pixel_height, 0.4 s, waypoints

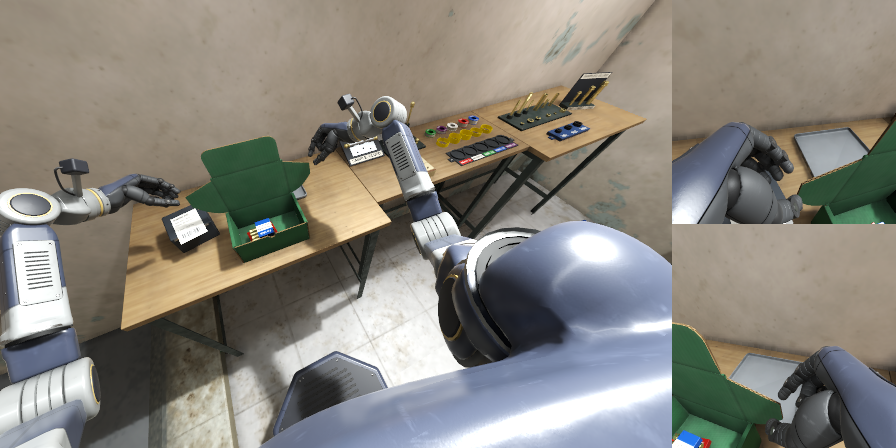R -63 404 554, -60 74 -29, -45 -3 89, 12, tips 15 27 125, 15 66 125, 6 44 74, -10 40 66, -22 39 59. L -423 423 407, 64 71 30, 42 0 -91, 24, tips 15 -27 125, 21 -66 125, 4 -66 125, -12 -67 122, -27 -69 109. Base. Camera 624, 0 80 60, 100 0 0

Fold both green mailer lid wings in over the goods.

R313156202495505504501t500500500i499500500m500500500r500500500l500500500 L174195200500500500499t500500500i500500500m500500500r500500500l500500500 B500500500
